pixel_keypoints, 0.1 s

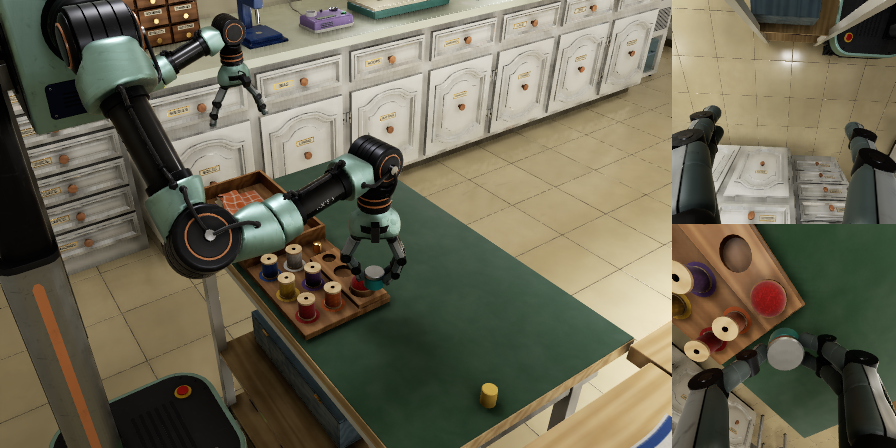R 69 91 1161, 2 83 55, 100 -2 -2, 30, tips 0 -24 145, 12 23 146, -12 23 146. L -269 -301 1733, 2 83 56, -84 32 -44, 126, tips 0 75 145, 12 -74 147, -12 -74 146. Base. Camera 827, -2 -83 -56

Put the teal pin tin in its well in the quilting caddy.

R529478521519558520538558520t500511497i500491498m500493498 L397273500t500500500i500500500m500500500 B500500500
